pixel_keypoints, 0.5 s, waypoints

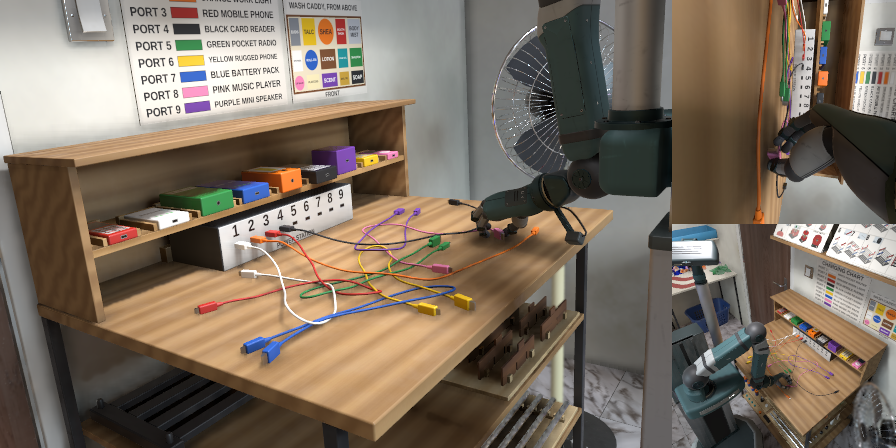R 305 12 1136, 6 44 89, -98 -14 14, 19, tips 15 29 124, 24 64 126, 7 63 125. Base. Camera 1117, -8 -96 -25

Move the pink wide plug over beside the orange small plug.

R670445489669494490645489490t499497500i500504500m500504501 B500500500
